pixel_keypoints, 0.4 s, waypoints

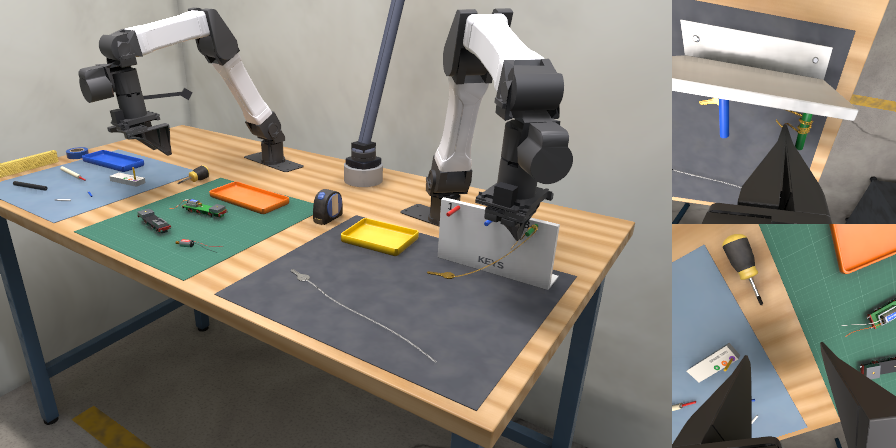R -422 -184 1390, 10 90 42, 65 26 -71, 75. L 298 16 938, 0 89 46, 77 29 -56, 0. Camera 505, -1 -91 -41

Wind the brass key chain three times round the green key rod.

R314312500 L692410500
